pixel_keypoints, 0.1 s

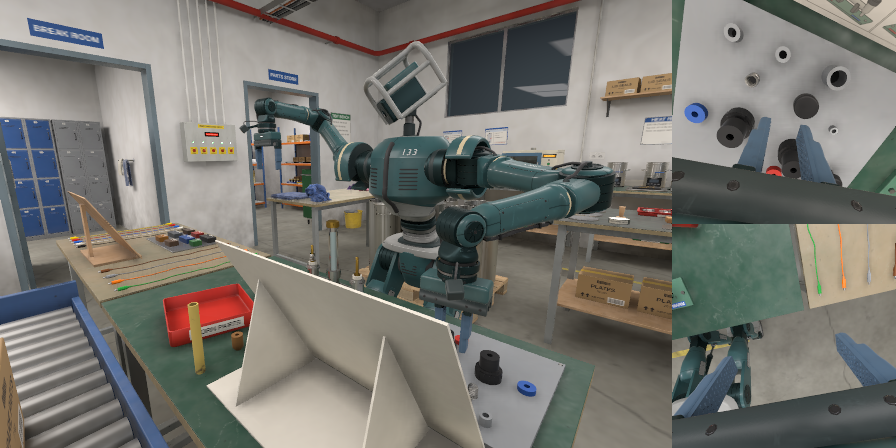R -250 -214 1199, 2 98 20, -72 -13 68, 110. L 207 209 577, 1 98 22, -81 -12 57, 30. Base. Camera 395, -2 -98 -20

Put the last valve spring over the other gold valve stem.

R430363500 L634601438614692440644708438 B500500500
